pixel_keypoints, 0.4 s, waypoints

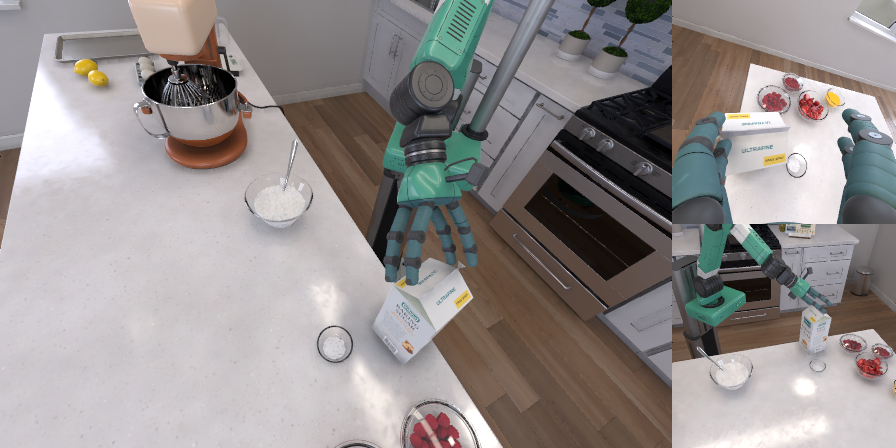R 146 61 449, 9 100 1, -80 8 -60, 126, tips 18 -74 147, 18 74 147, -18 74 147, -18 -74 147. Camera 652, 9 -63 -77

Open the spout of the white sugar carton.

R595443509628551508570576509i500500500r500500500
